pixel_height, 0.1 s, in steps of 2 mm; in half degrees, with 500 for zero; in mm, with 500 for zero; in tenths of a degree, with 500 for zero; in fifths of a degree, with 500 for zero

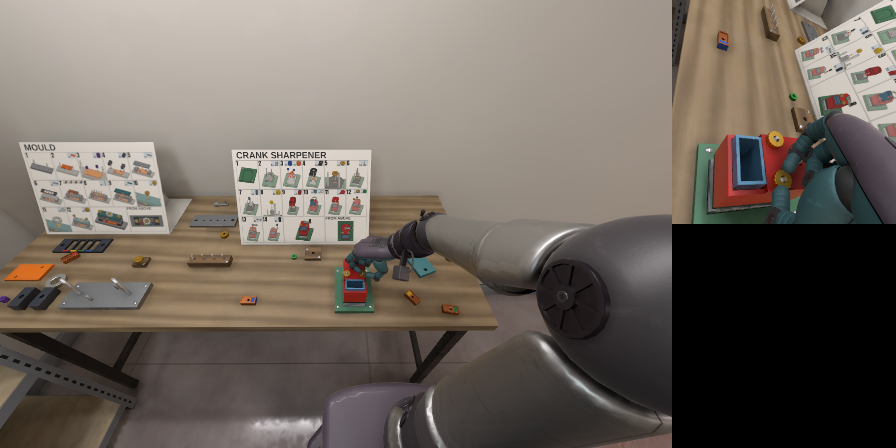R 70 547 366, -9 100 -3, -86 -6 50, 5, tips 17 32 107, 18 60 108, 6 44 63, -10 42 56, -22 41 51. Base. Head 0 45. Camera 1417, 0 71 71, 100 0 0

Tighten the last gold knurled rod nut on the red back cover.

R362273435500493500495t500502499i501498500m500500500r500501500l500500500 B500500500
